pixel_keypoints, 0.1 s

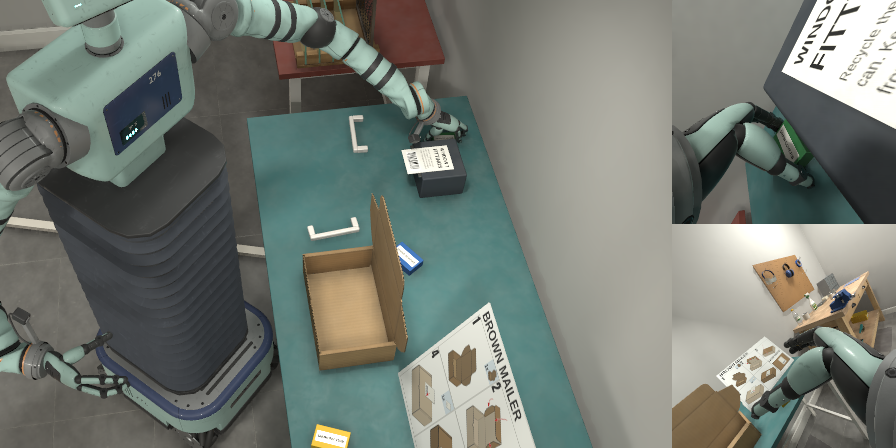R -378 230 1369, 90 -26 35, 42 69 -59, 81, tips 13 -10 103, 18 89 104, 3 90 105. L 278 -220 2070, -2 39 92, -100 5 -4, 75, tips 13 5 105, 18 -81 107, 3 -84 105. Base. Camera 1563, 3 -58 -81

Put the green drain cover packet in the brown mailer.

R208733500 L613337500591373500621371500t500489500i500506499m500512500 B500500500
